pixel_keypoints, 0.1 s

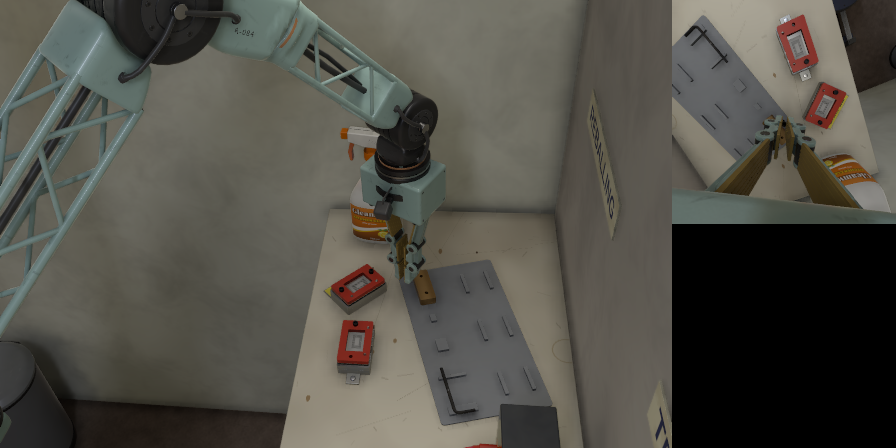R 130 80 1335, 9 73 68, -78 -37 50, 7. Camera 1059, -9 -73 -67

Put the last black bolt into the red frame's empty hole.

R559504489567577492556574486
